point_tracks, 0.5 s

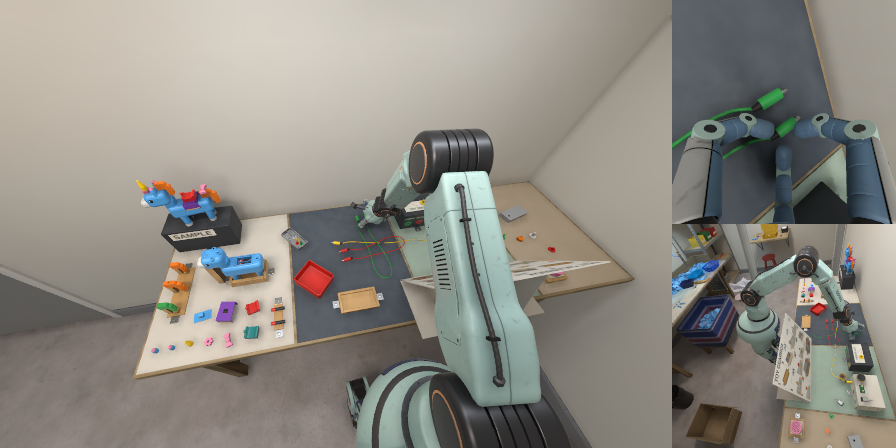R 133 -29 963, -17 16 97, 67 -71 24, 25, tips 0 -21 133, 18 10 133, -18 10 132. Base. Camera 748, 0 -62 -78
0: (375.6, 210.1, 0.846)
1: (362.5, 219.9, 0.957)
2: (369.2, 212.5, 0.968)
3: (0.000, -0.021, 0.133)
4: (0.018, 0.010, 0.133)
5: (-0.018, 0.010, 0.132)
base: (0.000, 0.000, 0.000)

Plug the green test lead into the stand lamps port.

0: (375.0, 212.9, 0.858)
1: (362.9, 221.4, 0.971)
2: (368.1, 215.7, 0.979)
3: (0.000, -0.016, 0.132)
4: (0.013, 0.007, 0.133)
5: (-0.014, 0.008, 0.132)
